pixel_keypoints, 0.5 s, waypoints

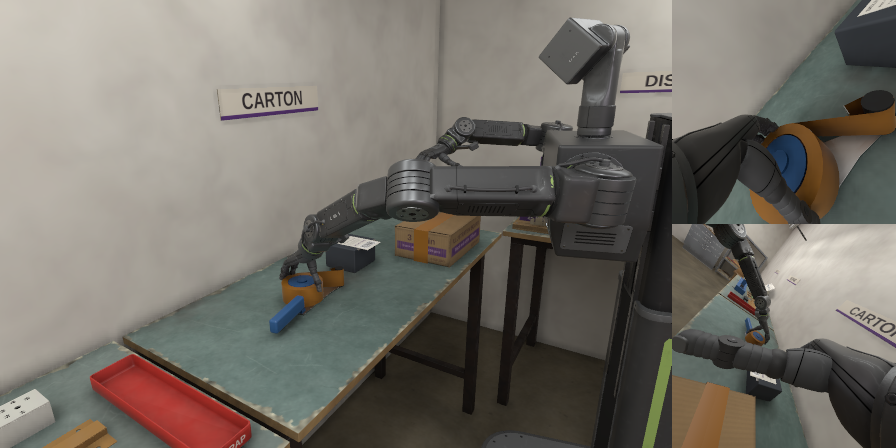R 285 -145 1349, -26 96 13, -83 -16 -53, 58, tips 96 -9 46, 18 61 105, 3 61 105, -10 61 102, -28 68 92. L -84 156 1131, 4 95 30, 70 19 -69, 81, tips 14 19 99, 18 -97 100, 4 -96 102, -10 -93 100, -24 -87 86. Base. Camera 531, -4 -95 -30

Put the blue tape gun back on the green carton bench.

R600374500t501501500i500500500m500500500r500500500l500499500 L463523500479595500453580498t496467506i498524506m500514502r501511503l500500500 B500500500
